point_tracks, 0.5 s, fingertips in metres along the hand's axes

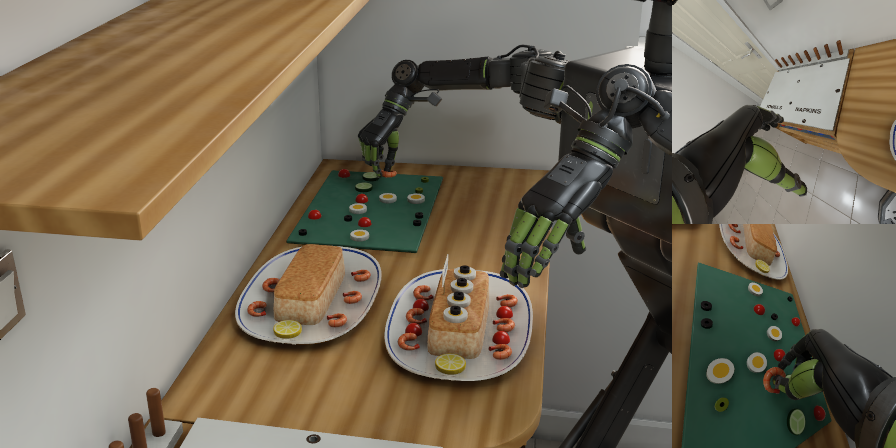R 107 -123 2091, 5 90 44, -77 32 -56, 3, tips 15 33 124, 16 58 125, 6 44 69, -10 41 61, -22 40 55. L 264 43 1147, 4 90 43, 85 -26 46, 96, tips 15 12 123, 21 -106 124, 4 -106 125, -13 -107 122, -28 -104 102. Base. Camera 858, -4 -90 -43
0: (379.8, 120.2, 2.038)
1: (385.1, 168.1, 2.097)
2: (377.9, 170.9, 2.085)
3 thumb: (0.015, 0.033, 0.124)
4 index: (0.016, 0.058, 0.125)
5 middle: (0.006, 0.044, 0.069)
6 ring: (-0.010, 0.041, 0.061)
7 little: (-0.022, 0.040, 0.055)
10: (550.1, 169.0, 1.095)
11: (577.4, 244.8, 1.173)
12: (509.1, 269.8, 1.120)
13 thumb: (0.015, 0.012, 0.123)
14 index: (0.021, -0.106, 0.124)
15 middle: (0.004, -0.106, 0.125)
16 ring: (-0.013, -0.107, 0.122)
17 little: (-0.028, -0.104, 0.102)
base: (0.000, 0.000, 0.000)

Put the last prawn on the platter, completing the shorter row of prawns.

0: (365.1, 120.5, 1.979)
1: (371.3, 170.7, 2.033)
2: (362.9, 172.1, 2.028)
3 thumb: (0.016, 0.038, 0.123)
4 index: (0.016, 0.054, 0.125)
7 little: (-0.021, 0.040, 0.055)
10: (549.7, 168.9, 1.095)
11: (577.1, 244.8, 1.174)
12: (508.8, 269.8, 1.120)
